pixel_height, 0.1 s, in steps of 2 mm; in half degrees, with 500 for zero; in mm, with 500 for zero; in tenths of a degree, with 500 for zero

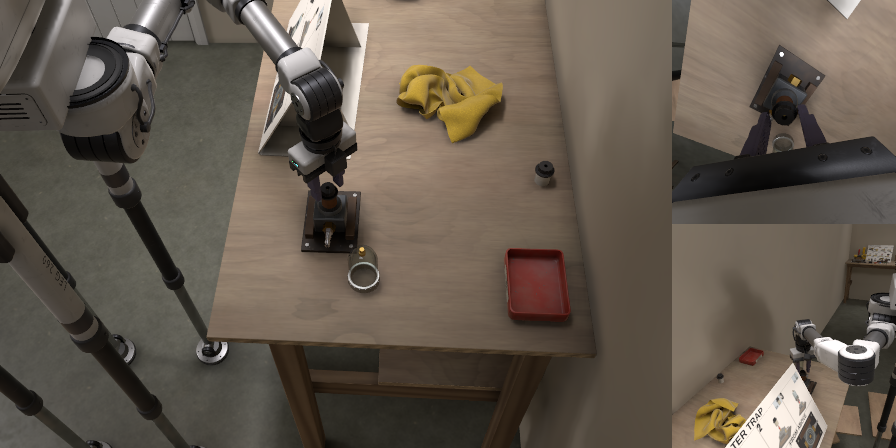R -79 967 753, 0 100 -1, 78 1 63, 39. Base. Camera 1880, -5 82 57, 100 7 0

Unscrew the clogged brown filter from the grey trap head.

R326185457500553500500 B500500500
